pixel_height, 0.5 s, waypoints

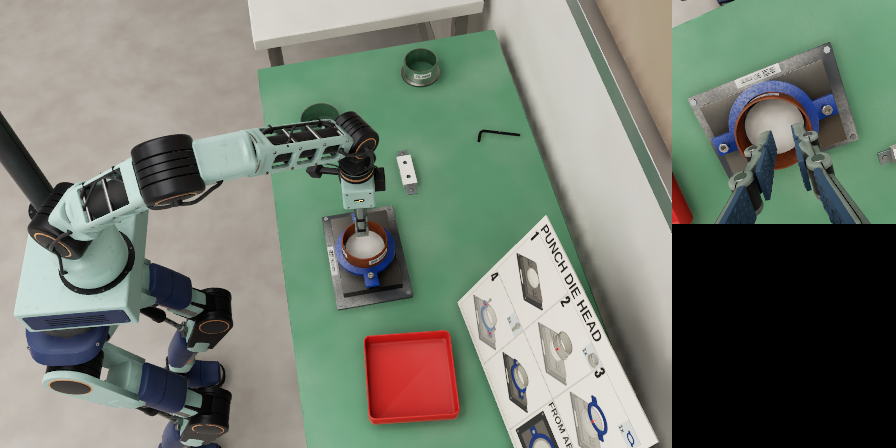R -55 1329 832, -1 100 0, -5 0 100, 21. Base. Camera 1446, -7 85 53, 100 8 0

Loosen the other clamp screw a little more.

R358207118500614500500
